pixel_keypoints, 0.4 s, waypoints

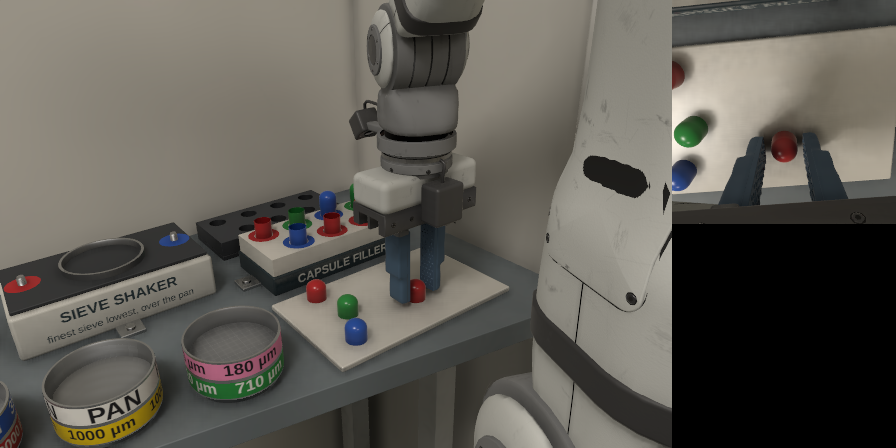R 78 57 551, 5 92 40, 83 -26 50, 29. Camera 305, -5 -91 -41

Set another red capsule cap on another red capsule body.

R578418503563599508592581498
